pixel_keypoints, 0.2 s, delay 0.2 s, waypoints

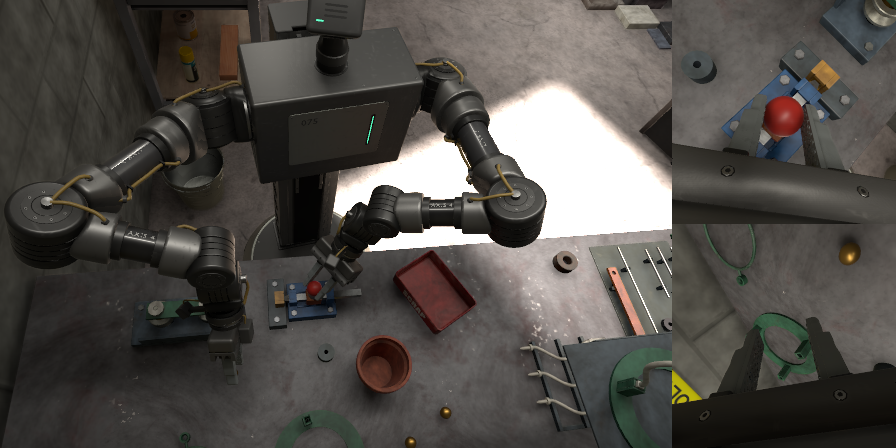R -200 287 879, 3 89 46, 0 -46 89, 42. L -50 149 1026, -54 72 44, -66 -69 31, 33. Base. Camera 1080, 9 -47 -88

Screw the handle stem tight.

R390644499395733499402698499 L506542500475590498481599508
